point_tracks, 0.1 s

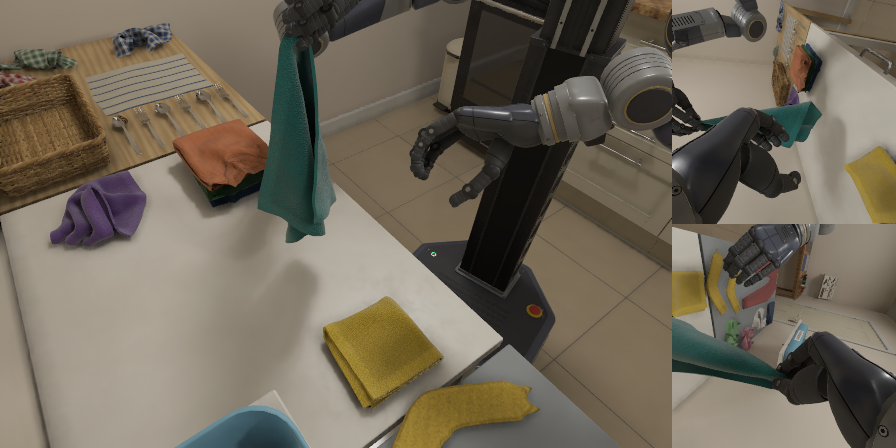R -42 -219 498, -55 83 -7, 78 48 -41, 0, tips 17 41 124, 22 53 127, 4 45 125, -13 47 121, -28 49 110. L 141 -55 583, -59 77 26, 61 63 -48, 45, tips 15 -17 124, 21 -77 126, 4 -77 125, -13 -78 122, -27 -80 109. Base. Camera 1415, 0 -70 -71
0: (355.4, -51.0, 0.507)
1: (291.7, 29.0, 0.502)
2: (304.7, 34.2, 0.494)
3: (0.017, 0.041, 0.124)
4: (0.022, 0.053, 0.127)
5: (0.004, 0.045, 0.125)
6: (-0.013, 0.047, 0.121)
7: (-0.028, 0.049, 0.110)
10: (501.8, 107.5, 0.552)
11: (458.2, 196.9, 0.567)
12: (422.9, 168.4, 0.598)
13: (0.015, -0.017, 0.124)
14: (0.021, -0.077, 0.126)
15: (0.004, -0.077, 0.125)
16: (-0.013, -0.078, 0.122)
17: (-0.027, -0.080, 0.109)
base: (0.000, 0.000, 0.000)

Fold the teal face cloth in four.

0: (350.7, -52.7, 0.511)
1: (293.5, 29.0, 0.502)
2: (307.6, 33.7, 0.495)
3: (0.021, 0.083, 0.097)
4: (0.018, 0.022, 0.111)
5: (0.005, 0.034, 0.117)
7: (-0.027, 0.050, 0.110)
10: (506.3, 114.0, 0.551)
11: (454.4, 199.2, 0.567)
12: (423.3, 168.5, 0.601)
17: (-0.027, -0.079, 0.109)
